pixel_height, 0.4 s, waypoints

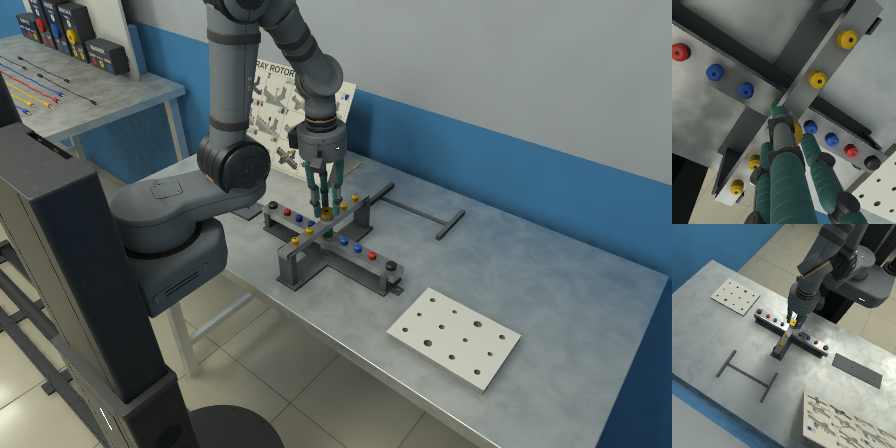R -29 642 900, 3 100 -2, 80 -1 60, 31. Base. Camera 777, -1 61 79, 100 1 0

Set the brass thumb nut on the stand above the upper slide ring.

R326207135503598499488 B500500500
